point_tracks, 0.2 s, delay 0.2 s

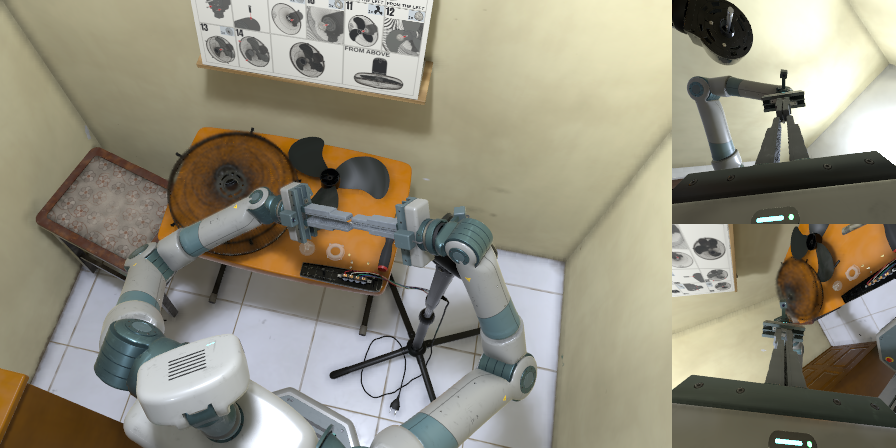R 49 -4 1287, -75 -15 65, 16 91 39, 1. L 21 -5 1300, 74 15 -65, -16 -91 -39, 12. Base. Camera 2259, -3 -44 -90
0: (405.4, 229.9, 1.210)
1: (357.8, 216.4, 1.283)
2: (359.3, 225.7, 1.292)
10: (304.8, 212.9, 1.378)
11: (343.9, 213.9, 1.294)
12: (346.2, 227.7, 1.307)
base: (0.000, 0.000, 0.000)

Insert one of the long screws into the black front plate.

0: (405.5, 229.9, 1.210)
1: (357.8, 215.9, 1.283)
2: (359.4, 226.2, 1.292)
10: (305.9, 213.0, 1.377)
11: (345.2, 214.0, 1.293)
12: (347.5, 227.8, 1.305)
